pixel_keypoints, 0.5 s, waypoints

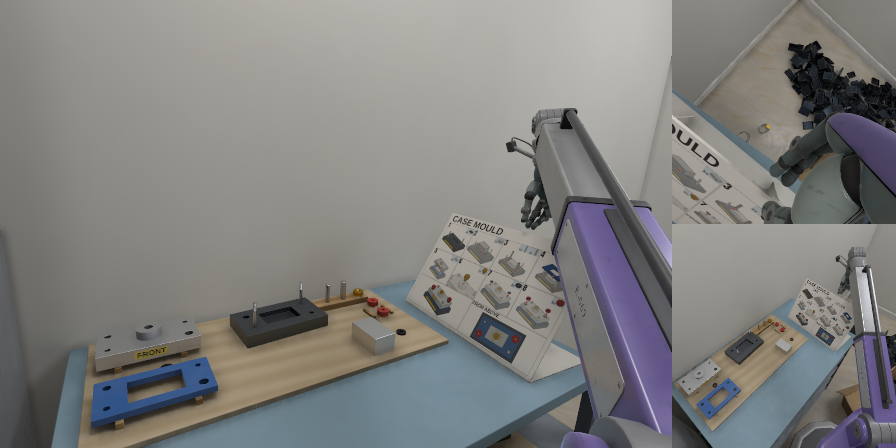R 474 -8 914, -47 88 -3, 75 41 52, 21, tips 15 29 122, 24 66 123, 9 65 123, -8 29 70, -18 31 62. Base. Camera 473, 4 -97 -23

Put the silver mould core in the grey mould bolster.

R704381453677444452693459470t500487500i499514500m498515500r500502507l500502509 B500500500
